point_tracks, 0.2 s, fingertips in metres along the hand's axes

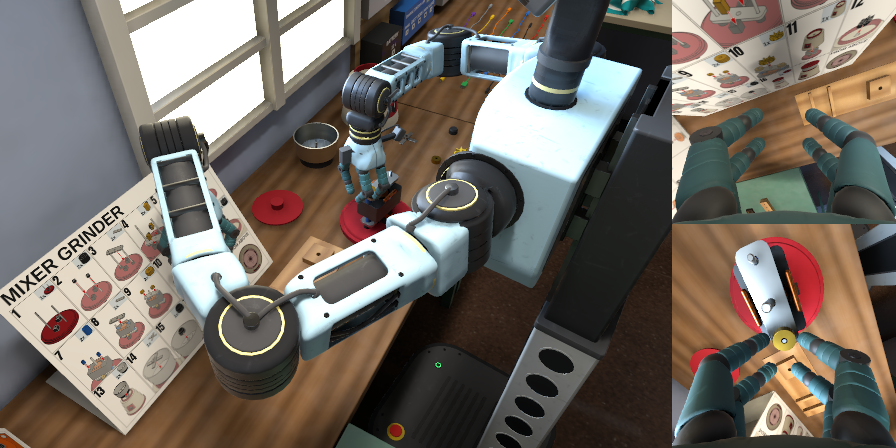R 55 -69 1035, 0 71 70, 52 60 -61, 29, tips 18 -22 131, 19 22 131, -19 16 129, -19 -16 129. L -215 53 820, 1 71 70, 76 -46 46, 43, tips 19 30 131, 19 -30 131, -19 -29 131, -19 30 131. Base. Camera 815, 0 -71 -70
0: (363.7, 141.4, 0.950)
1: (355.2, 183.0, 1.049)
2: (368.2, 196.3, 1.020)
3 thumb: (0.018, -0.022, 0.131)
4 index: (0.019, 0.022, 0.131)
5 middle: (-0.019, 0.016, 0.129)
6 ring: (-0.019, -0.016, 0.129)
10: (186.7, 200.7, 0.736)
11: (219.6, 246.2, 0.835)
12: (185.5, 265.4, 0.806)
13 thumb: (0.019, 0.030, 0.131)
14 index: (0.019, -0.030, 0.131)
15 middle: (-0.019, -0.029, 0.131)
16 ring: (-0.019, 0.030, 0.131)
base: (0.000, 0.000, 0.000)

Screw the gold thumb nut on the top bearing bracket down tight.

0: (369.0, 143.9, 0.944)
1: (355.3, 189.5, 1.035)
2: (377.9, 194.8, 1.023)
5 middle: (-0.019, 0.021, 0.131)
6 ring: (-0.019, -0.021, 0.131)
10: (186.8, 200.6, 0.736)
11: (219.6, 246.1, 0.835)
12: (185.5, 265.3, 0.806)
